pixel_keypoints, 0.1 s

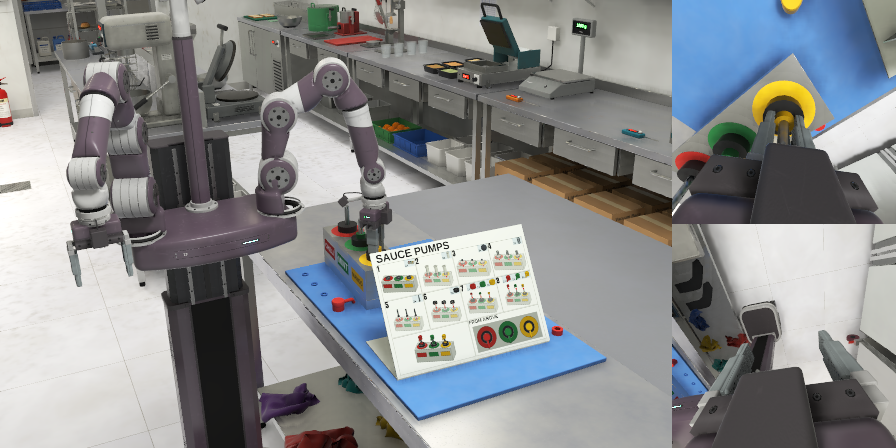R -490 106 1611, 4 93 37, -92 19 -36, 94. L 111 64 2119, 6 93 37, -46 35 -81, 26. Base. Camera 1023, -4 -93 -37

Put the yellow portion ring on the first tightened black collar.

R260495500 L537473500534540497543526503 B500500500
